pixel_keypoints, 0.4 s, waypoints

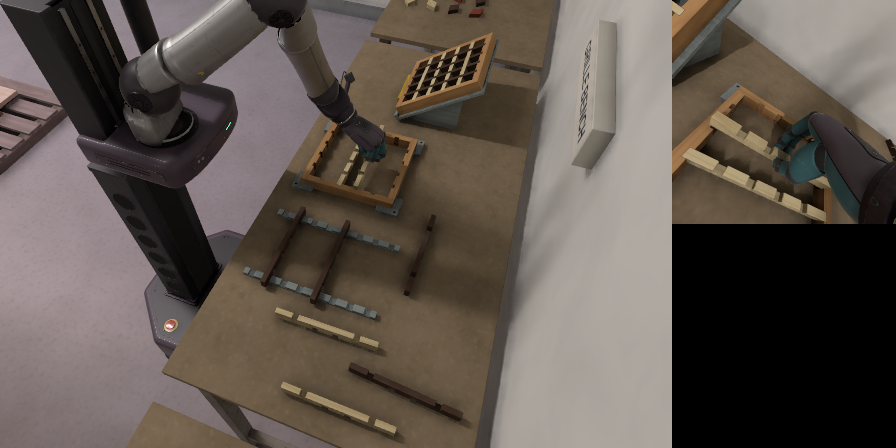R 93 -186 1194, 7 55 83, 93 28 -26, 7, tips 15 33 124, 24 55 126, 7 56 125, -9 40 62, -20 38 54. Base. Camera 1697, 0 -60 -80

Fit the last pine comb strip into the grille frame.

R533350506530399503536402505t502515495i498491496m499492496r500500501l500501501
